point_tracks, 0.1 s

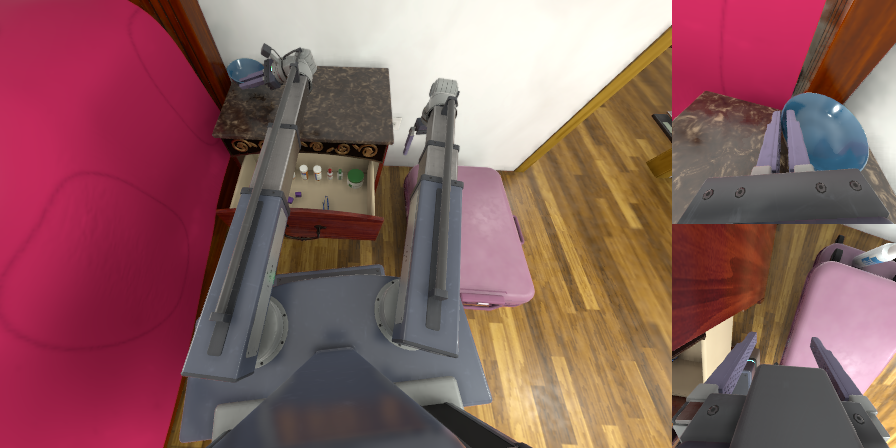R 310 -280 884, 0 43 90, 99 -9 4, 80. L -321 -489 807, -94 6 33, -4 -100 7, 8. Camera 880, 0 -43 -90
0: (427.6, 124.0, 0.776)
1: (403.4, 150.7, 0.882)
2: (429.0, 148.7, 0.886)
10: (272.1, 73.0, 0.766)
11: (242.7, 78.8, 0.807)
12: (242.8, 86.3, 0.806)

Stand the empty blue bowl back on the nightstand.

10: (271.9, 63.0, 0.791)
11: (243.6, 70.1, 0.833)
12: (243.7, 75.5, 0.831)
